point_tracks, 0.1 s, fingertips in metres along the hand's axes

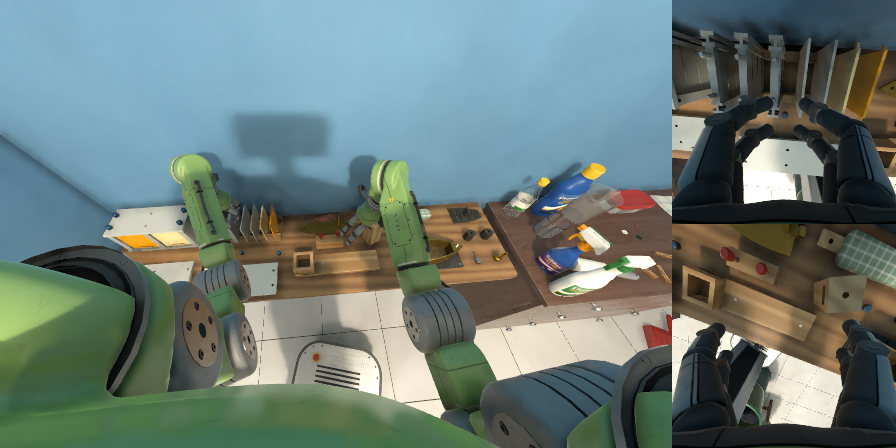R 95 21 735, -12 51 85, 88 -34 33, 126, tips 18 -74 147, 18 74 147, -18 74 147, -18 -74 147. L -387 -28 798, -7 43 90, 99 -8 11, 28, tips 18 24 147, 18 -20 147, -18 -20 147, -18 20 147. Base. Camera 1653, 0 -55 -84
0: (373.8, 208.7, 0.633)
1: (344.7, 237.4, 0.711)
2: (382.1, 221.8, 0.759)
3 thumb: (0.018, -0.074, 0.147)
4 index: (0.018, 0.074, 0.147)
5 middle: (-0.018, 0.074, 0.147)
6 ring: (-0.018, -0.074, 0.147)
10: (211.9, 197.0, 0.690)
11: (233.3, 214.5, 0.801)
12: (219.2, 215.5, 0.795)
13 thumb: (0.018, 0.024, 0.147)
14 index: (0.018, -0.020, 0.147)
15 middle: (-0.018, -0.020, 0.147)
16 ring: (-0.018, 0.020, 0.147)
base: (0.000, 0.000, 0.000)

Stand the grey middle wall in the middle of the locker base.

0: (373.8, 208.7, 0.633)
1: (344.7, 237.5, 0.711)
2: (382.1, 221.8, 0.759)
10: (212.4, 196.6, 0.695)
11: (231.4, 214.3, 0.805)
12: (221.4, 214.9, 0.801)
13 thumb: (0.018, 0.020, 0.146)
14 index: (0.018, -0.013, 0.145)
15 middle: (-0.018, -0.013, 0.145)
16 ring: (-0.018, 0.013, 0.145)
